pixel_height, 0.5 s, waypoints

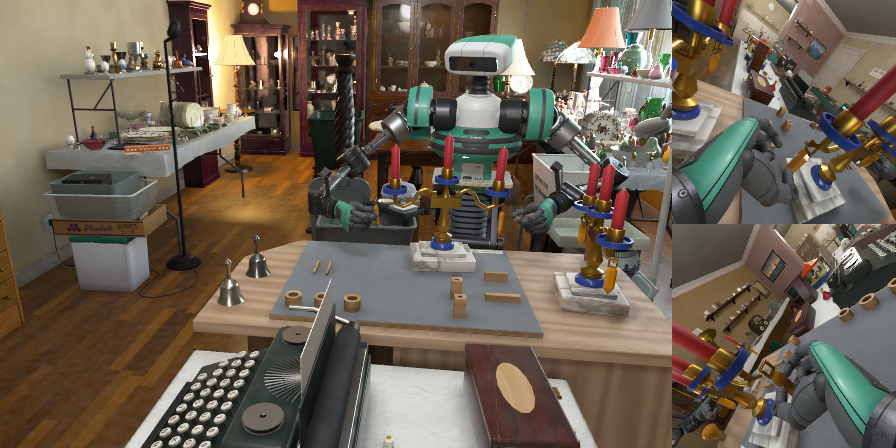R 126 450 1420, 99 7 -8, -8 3 -100, 7, tips 18 30 107, 19 62 108, 6 44 67, -10 41 59, -22 40 54. L 496 456 1395, -94 33 8, 8 0 100, 21, tips 17 -22 107, 17 -72 107, 6 -44 74, -10 -40 66, -21 -39 59. Base. Camera 609, 0 32 95, 100 0 0

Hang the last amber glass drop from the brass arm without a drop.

R382215155498502513496t500501499i501496498m500500500r500500500l500500500 L511219152500500500501t500501500i500500500m500500500r500500500l500500500 B500500500
